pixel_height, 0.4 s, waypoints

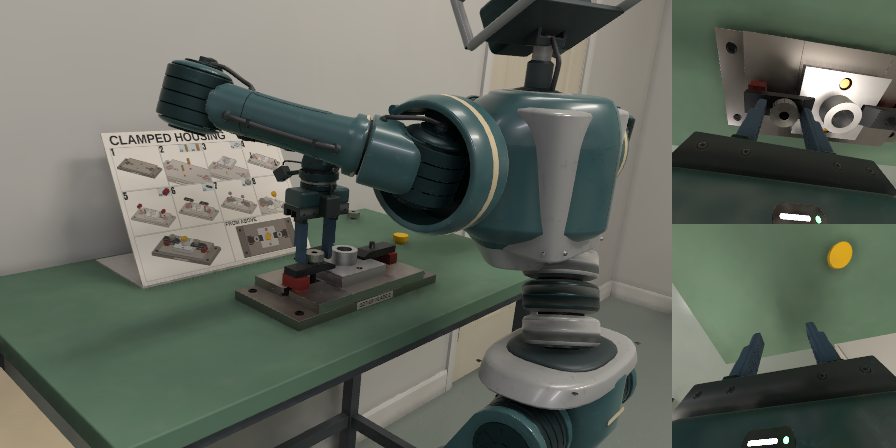R 321 301 1424, -1 100 0, -72 0 70, 60. L -17 341 1050, 0 100 0, 76 0 65, 48. Base. Camera 431, 2 26 97, 100 -7 0

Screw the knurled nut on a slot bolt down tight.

R462197130500501500500 L314254088500500500474 B500500500
